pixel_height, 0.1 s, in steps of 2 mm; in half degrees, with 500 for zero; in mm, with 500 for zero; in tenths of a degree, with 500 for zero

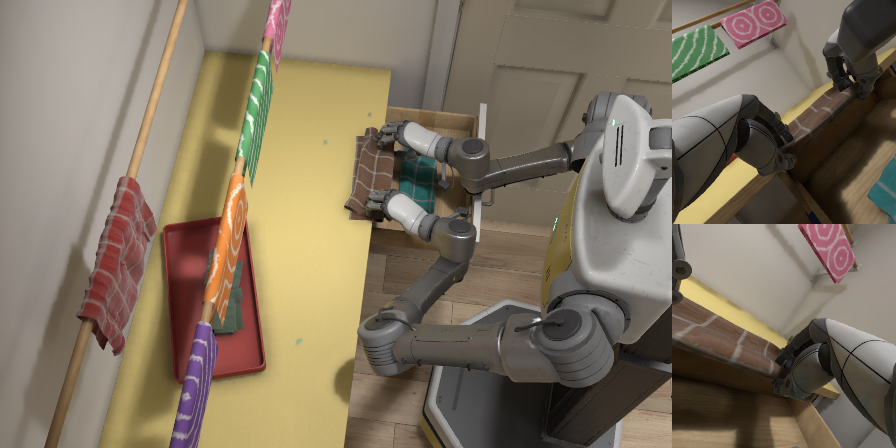R 130 1675 1112, -53 79 30, -69 -61 39, 22, tips 15 31 134, 25 68 136, 7 70 136, -11 68 131. L 105 1674 940, -51 79 34, 65 61 -44, 19, tips 15 -32 135, 25 -66 136, 6 -67 136, -12 -63 132. Base. Camera 2441, 0 88 47, 100 0 0

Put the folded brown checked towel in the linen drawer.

R388147383500500500490t501504500i500493499m500493499r500496500 L380207384500500500489t501494500i499507500m500506500r500505500 B500500500
